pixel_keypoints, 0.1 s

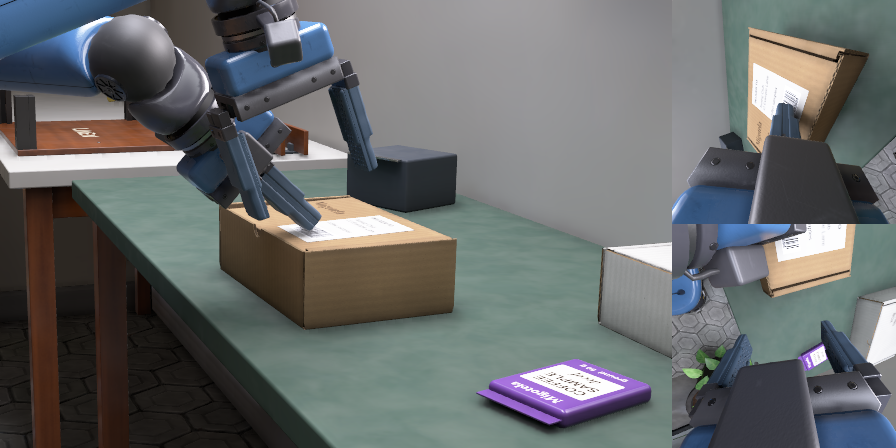R -22 -38 921, 29 89 34, 86 -40 32, 94. L -32 -10 1060, 66 61 44, -63 77 -12, 0. Base. Camera 300, 2 -98 -21

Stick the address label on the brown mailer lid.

R428230500 L379381503459513503474485503 B500500500
